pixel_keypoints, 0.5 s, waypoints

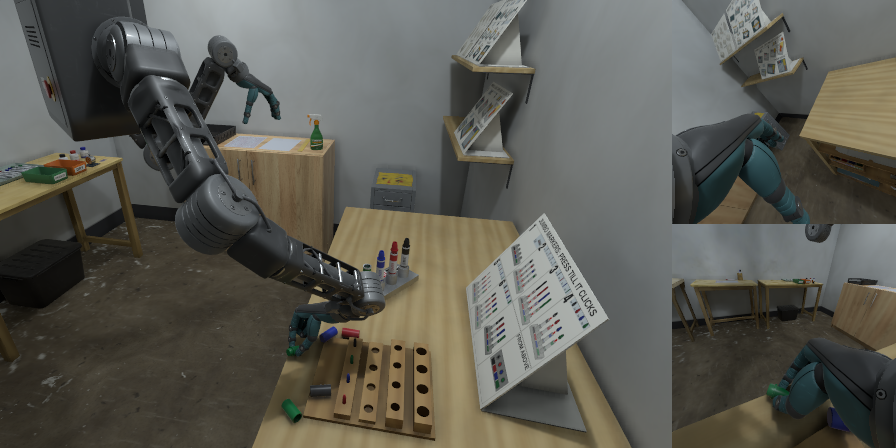R -91 281 882, -40 91 11, -63 -36 69, 3, tips 15 33 124, 16 58 125, 6 44 71, -10 41 63. L -236 -337 1228, -2 90 44, -76 28 -59, 96, tips 15 12 123, 21 -106 124, 4 -106 125, -13 -107 122. Camera 669, 2 -90 -44

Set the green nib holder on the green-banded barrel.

R480556463477627505475621502t501514496i502488496m500500495r500501494 L423281499409344499441338499
